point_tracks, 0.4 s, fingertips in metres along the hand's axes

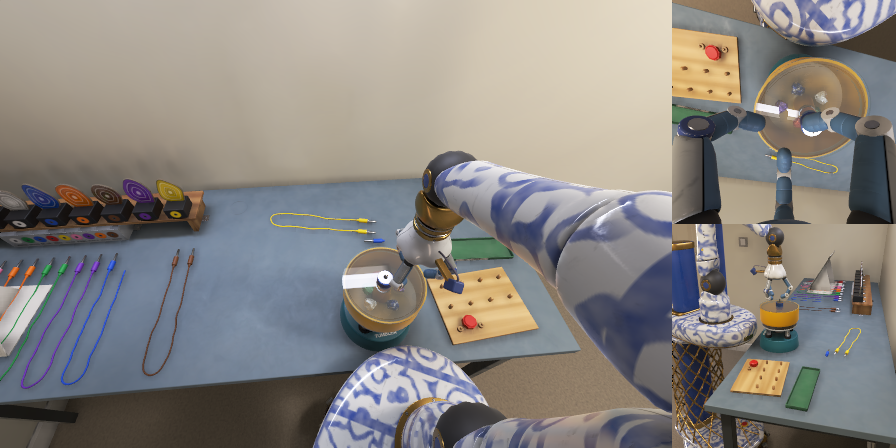R 150 97 568, -1 62 79, -97 -18 13, 45, tips 0 -31 132, 26 15 133, -26 15 133. Base. Head 19 52. Camera 753, 0 -61 -79
0: (425.4, 236.8, 0.474)
1: (426.2, 274.8, 0.564)
2: (393.7, 268.1, 0.572)
3 thumb: (0.000, -0.031, 0.132)
4 index: (0.026, 0.015, 0.133)
5 middle: (-0.026, 0.015, 0.133)
base: (0.000, 0.000, 0.000)
head: (0.328, 0.909)

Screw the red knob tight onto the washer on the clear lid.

0: (475.1, 253.2, 0.493)
1: (467.6, 283.2, 0.589)
2: (437.1, 284.7, 0.586)
5 middle: (-0.027, 0.015, 0.132)
